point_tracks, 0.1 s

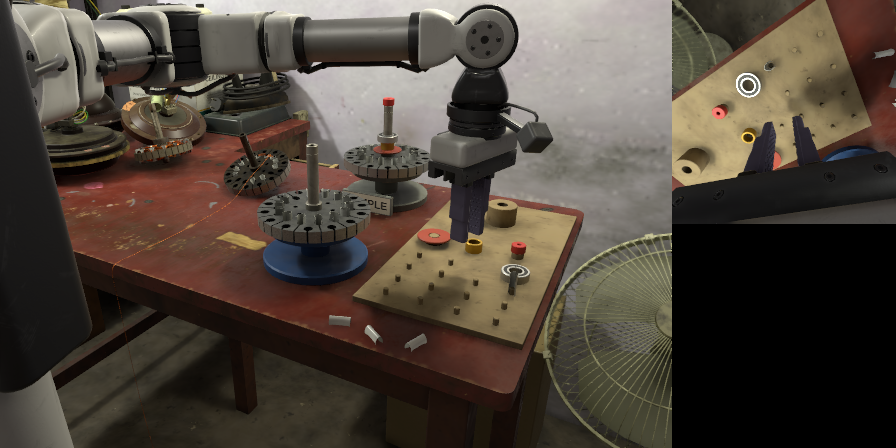R 162 4 673, 1 92 40, -73 28 -62, 22. Base. Camera 354, -1 -91 -41
0: (475.4, 130.7, 0.625)
1: (476.3, 221.8, 0.686)
2: (456.1, 231.6, 0.660)
base: (0.000, 0.000, 0.000)

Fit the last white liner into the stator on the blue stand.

0: (511.0, 149.0, 0.600)
1: (505.6, 240.7, 0.665)
2: (492.9, 253.9, 0.633)
